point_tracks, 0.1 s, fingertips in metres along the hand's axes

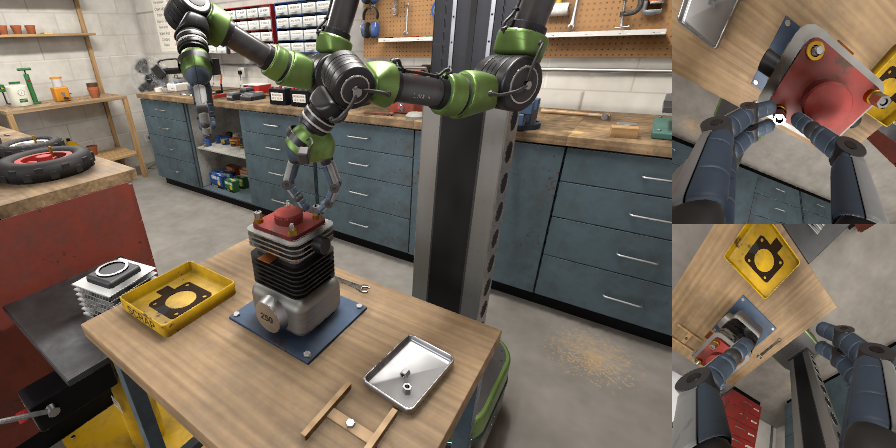R -275 -208 826, 4 90 44, -28 -41 87, 70, tips 0 -45 145, 12 43 147, -12 43 146. L -43 -39 745, 3 91 41, -99 -4 16, 16, tips 0 16 145, 12 -17 146, -12 -17 146. Base. Camera 549, -4 -90 -44
0: (195.1, 64.9, 0.774)
1: (205.8, 129.8, 0.787)
2: (206.2, 121.7, 0.865)
3 thumb: (0.000, -0.045, 0.145)
4 index: (0.012, 0.043, 0.147)
5 middle: (-0.012, 0.043, 0.146)
10: (308.7, 140.7, 0.696)
11: (303.3, 202.6, 0.748)
12: (321.7, 203.2, 0.742)
13 thumb: (0.000, 0.016, 0.145)
14 index: (0.012, -0.017, 0.146)
15 middle: (-0.012, -0.017, 0.146)
base: (0.000, 0.000, 0.000)

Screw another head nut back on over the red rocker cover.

0: (195.0, 65.0, 0.774)
1: (205.7, 129.8, 0.787)
2: (206.1, 121.7, 0.865)
10: (308.6, 141.2, 0.696)
11: (302.0, 203.1, 0.749)
12: (322.9, 203.8, 0.742)
13 thumb: (0.000, 0.021, 0.147)
15 middle: (-0.012, -0.018, 0.146)
